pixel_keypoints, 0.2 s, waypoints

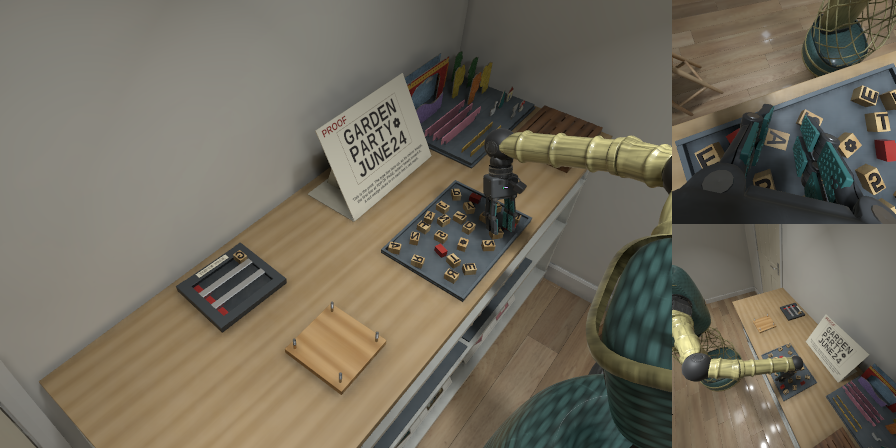R 466 1 1532, 10 93 34, -97 16 -16, 38. Base. Camera 1149, 1 -71 -71

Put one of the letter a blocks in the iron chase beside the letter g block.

R661446507670504506652509506 B500500500
